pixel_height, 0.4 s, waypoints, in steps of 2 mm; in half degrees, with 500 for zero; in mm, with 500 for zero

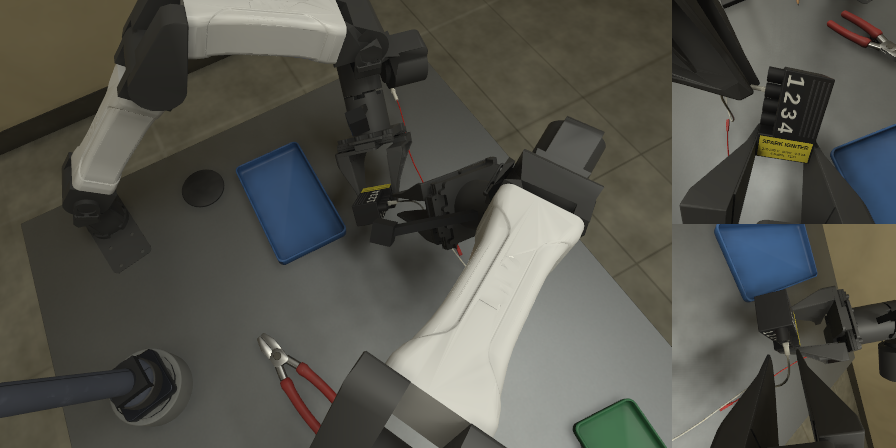R 49 524 272, -42 72 56, -20 -67 72, 24. L 20 567 307, 20 64 -75, -95 31 1, 44. Camera 1432, -7 90 43, 100 7 0

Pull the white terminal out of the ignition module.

R398202452 L378197432501500501490
